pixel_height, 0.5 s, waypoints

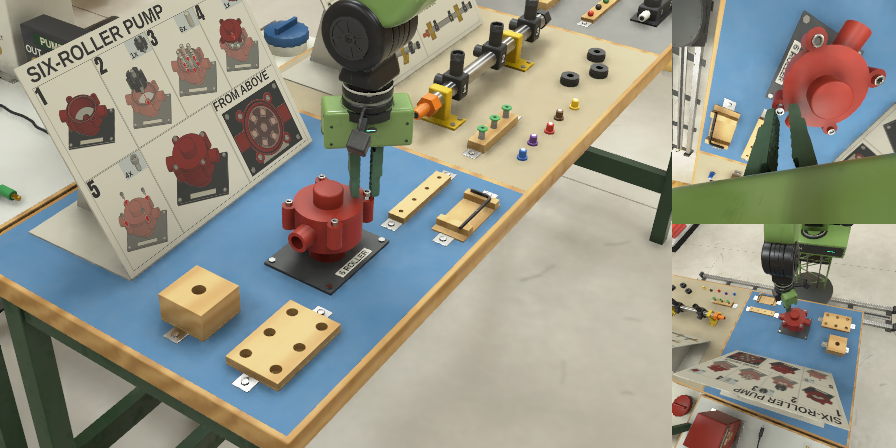R 44 709 1040, 0 100 0, -99 0 -11, 15. Camera 795, 1 59 81, 100 -1 0

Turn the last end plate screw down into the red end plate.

R369198085500500500500
